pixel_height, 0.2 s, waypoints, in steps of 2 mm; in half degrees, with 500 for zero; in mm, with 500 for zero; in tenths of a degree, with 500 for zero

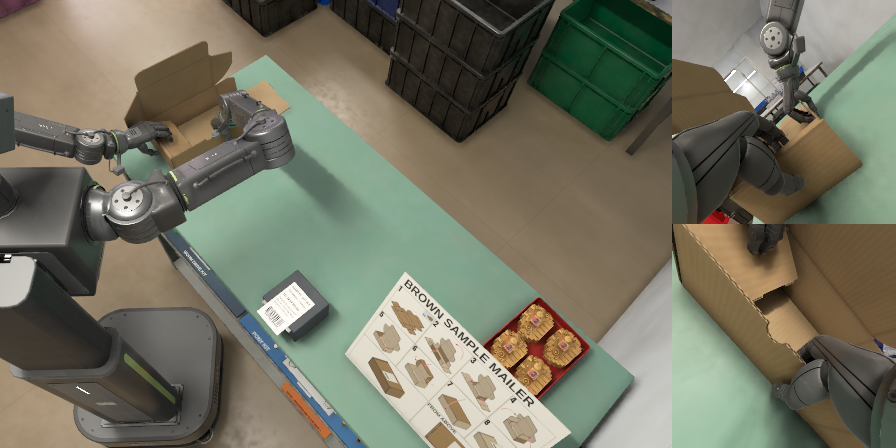R -264 1267 960, 17 98 -15, -71 22 66, 0, tips 13 33 103, 16 44 104, 3 43 105, -11 40 102, -23 41 92. L -430 1219 904, 36 89 28, -70 45 -56, 41, tips 12 -13 105, 18 -66 105, 3 -67 105, -11 -66 102, -23 -67 92. Base. Camera 2084, 4 88 48, 100 -4 0

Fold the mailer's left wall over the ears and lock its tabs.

R227142406498500499500t502520491i500486493m501492496r502494497l500500500 L163147426492500510498t500499500i500501500m500503500r500500500l500501500 B500500500
